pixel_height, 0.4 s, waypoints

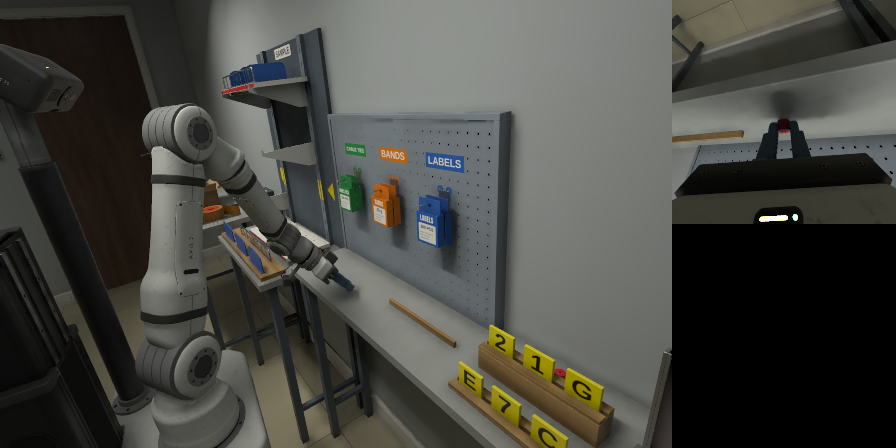R -35 511 884, 64 76 14, -30 8 95, 17. Base. Camera 543, -5 35 94, 99 13 0

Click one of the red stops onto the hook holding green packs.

R337275045457472522483 B500500500
